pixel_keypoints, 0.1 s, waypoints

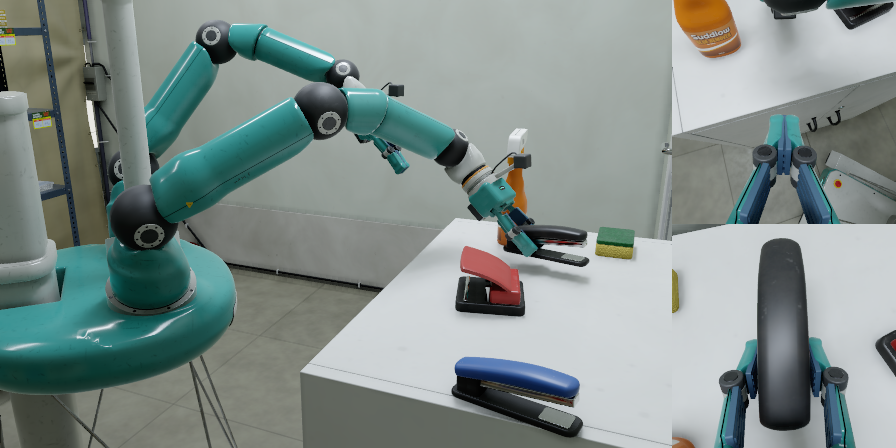R 353 34 1134, 59 77 -25, -62 24 -75, 37. L 131 -120 1290, 50 83 -24, -70 22 -68, 0. Camera 421, -2 -96 -29

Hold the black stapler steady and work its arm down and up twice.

R651452499699522497689532503 L533342500
